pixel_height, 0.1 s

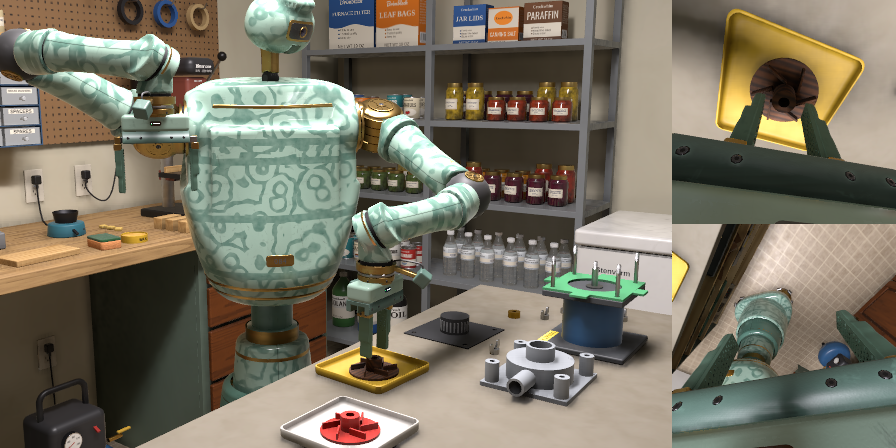R -309 161 1294, 0 100 0, -98 0 -22, 110. L 66 440 1253, -2 100 2, -58 1 -81, 42. Base. Camera 493, 0 18 98, 100 0 0

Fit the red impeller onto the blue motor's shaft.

R158184332 L374344053 B500500498
